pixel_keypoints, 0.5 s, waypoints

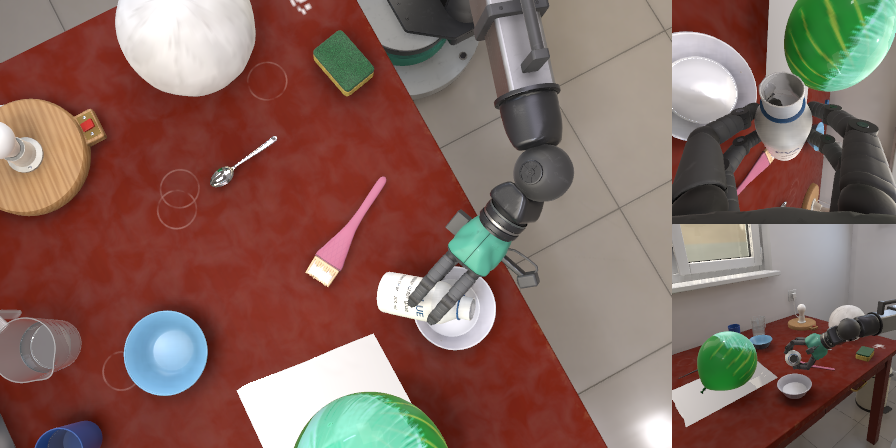R 143 111 922, -49 71 49, -47 26 -84, 49, tips 19 -33 146, 18 33 146, -18 33 146, -18 -34 146. Camera 1823, 0 -12 -99

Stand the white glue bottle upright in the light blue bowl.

R640534502593601498589633512t500518496i500473493m500474493r500527493
